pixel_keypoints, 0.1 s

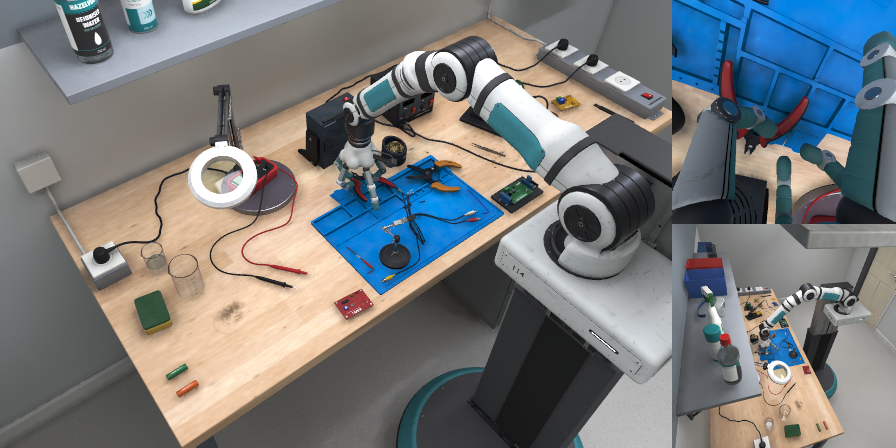R 63 -117 1639, 1 67 74, -100 7 -5, 38, tips 0 -27 131, 111 -36 130, 16 22 131, -16 22 131, -111 -36 130. Camera 2098, -1 -66 -75

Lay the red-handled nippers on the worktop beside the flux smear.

R521398514531445514508447514t500499502i502499499m500501502r500501502l498499499
